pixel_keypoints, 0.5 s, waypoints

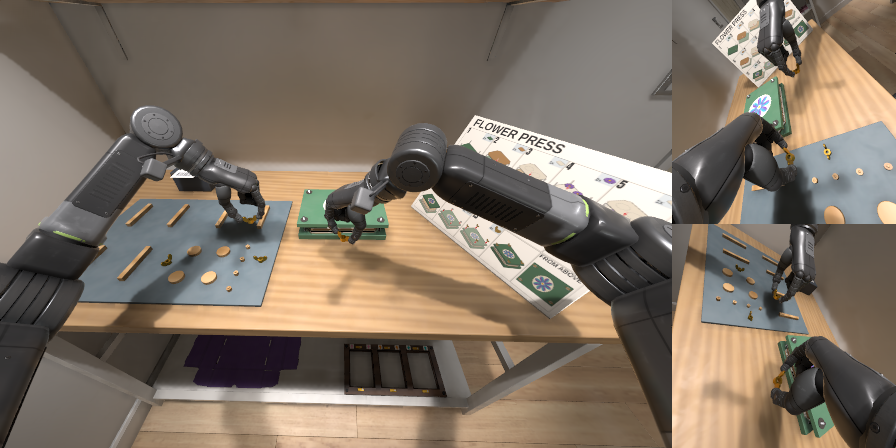R 17 20 473, -2 75 66, -78 -43 47, 16, tips 15 26 124, 15 69 125, 6 45 63, -10 43 56, -22 42 51. L -201 -19 519, 3 76 65, -98 16 -15, 17, tips 15 -25 124, 15 -68 125, 7 -45 62, -10 -43 55, -22 -42 51. Base. Head 0 30. Camera 436, 0 -76 -65

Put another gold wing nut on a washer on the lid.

R515427544515504542508496532t500510497i501490498m500500500r500500500l500500500 L398403547410474543419472541t501488497i502511498m500500500r500501500l501501500 B500500500
